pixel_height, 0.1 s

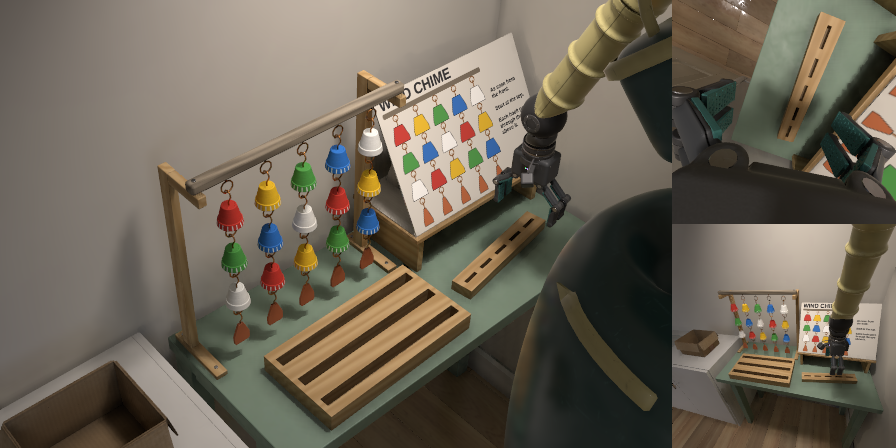R 404 1232 1466, 1 100 0, -76 1 65, 112. Camera 1403, 0 66 75, 100 -1 0

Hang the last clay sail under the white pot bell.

done
